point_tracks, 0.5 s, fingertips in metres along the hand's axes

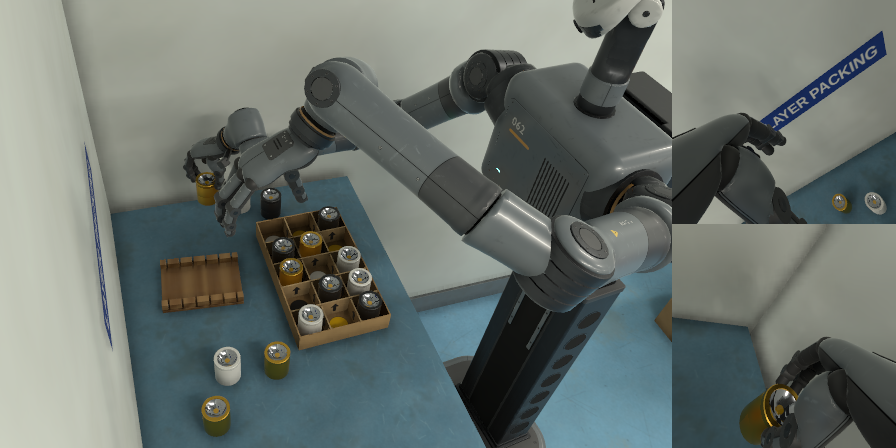R -313 -107 1529, -10 69 72, -89 -38 24, 45, tips 16 15 123, 26 76 124, 6 77 124, -13 40 60. L -106 -29 926, -9 69 72, 91 -23 34, 96, tips 17 13 122, 29 -106 123, 6 -107 125, -18 -107 121. Base. Camera 1186, 9 -69 -71
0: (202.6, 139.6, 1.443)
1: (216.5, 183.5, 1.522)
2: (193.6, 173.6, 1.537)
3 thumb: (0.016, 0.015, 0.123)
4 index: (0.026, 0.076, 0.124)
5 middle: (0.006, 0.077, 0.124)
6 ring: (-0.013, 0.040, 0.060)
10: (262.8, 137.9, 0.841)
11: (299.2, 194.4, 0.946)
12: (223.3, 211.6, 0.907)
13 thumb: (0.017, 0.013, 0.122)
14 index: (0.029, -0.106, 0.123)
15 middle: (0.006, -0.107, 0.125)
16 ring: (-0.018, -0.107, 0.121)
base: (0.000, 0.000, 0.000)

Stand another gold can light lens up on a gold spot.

0: (244.7, 138.9, 1.420)
1: (254.2, 182.5, 1.500)
2: (235.8, 175.0, 1.512)
3 thumb: (0.018, 0.035, 0.120)
4 index: (0.025, 0.065, 0.123)
5 middle: (0.006, 0.066, 0.121)
6 ring: (-0.013, 0.041, 0.057)
10: (263.4, 137.6, 0.841)
11: (299.6, 194.3, 0.946)
12: (223.7, 211.4, 0.907)
